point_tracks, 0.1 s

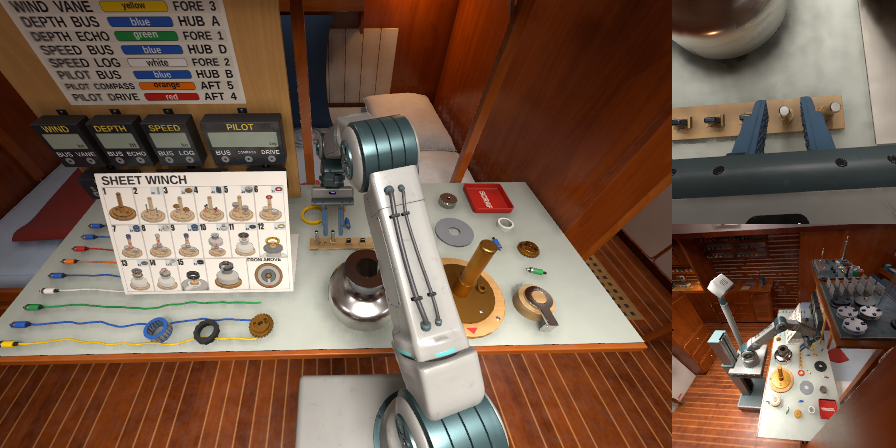R -8 19 784, 1 98 20, -100 2 -1, 30. Base. Head -1 47. Camera 647, 0 -68 -73
0: (331.4, 186.2, 0.760)
1: (341.2, 229.7, 0.785)
2: (323.0, 230.0, 0.784)
base: (0.000, 0.000, 0.000)
head: (-0.014, 0.823)

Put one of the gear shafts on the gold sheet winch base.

0: (331.4, 188.5, 0.765)
1: (341.1, 231.6, 0.790)
2: (323.0, 232.0, 0.789)
